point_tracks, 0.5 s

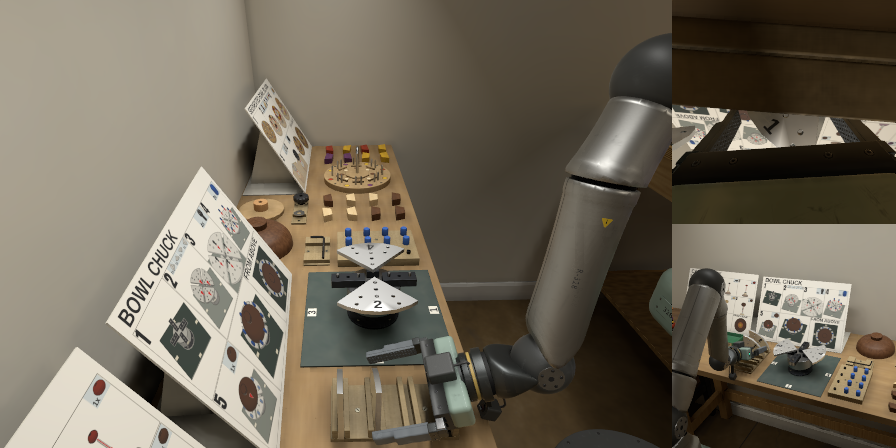R 61 242 600, -94 27 20, 1 63 -78, 110. Base. Camera 556, -2 -87 -50
0: (462.2, 376.6, 0.575)
1: (373.9, 353.2, 0.650)
2: (382.1, 439.8, 0.549)
base: (0.000, 0.000, 0.000)

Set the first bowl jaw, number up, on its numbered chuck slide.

0: (462.1, 376.6, 0.575)
1: (374.9, 364.2, 0.635)
2: (380.7, 425.2, 0.564)
